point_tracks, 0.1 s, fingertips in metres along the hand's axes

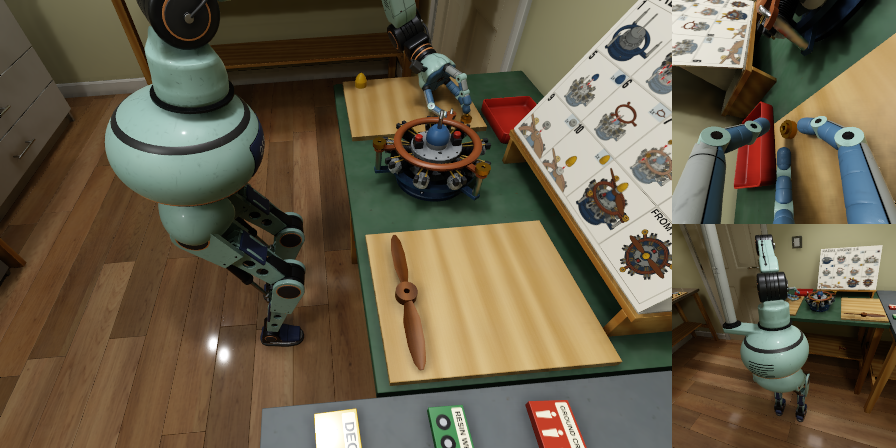R 298 -279 916, 48 84 -24, -17 36 92, 37, tips 0 -27 147, 23 13 147, -22 13 147. Base. Camera 1342, -4 -67 -74
0: (432.4, 69.3, 0.945)
1: (465.1, 98.9, 0.890)
2: (454.1, 114.0, 0.942)
3 thumb: (0.000, -0.027, 0.147)
4 index: (0.023, 0.013, 0.147)
5 middle: (-0.022, 0.013, 0.147)
base: (0.000, 0.000, 0.000)

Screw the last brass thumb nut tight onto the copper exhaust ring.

0: (432.5, 68.5, 0.944)
1: (466.0, 97.2, 0.885)
2: (453.6, 114.1, 0.943)
3 thumb: (0.000, -0.029, 0.147)
4 index: (0.026, 0.015, 0.147)
5 middle: (-0.026, 0.015, 0.147)
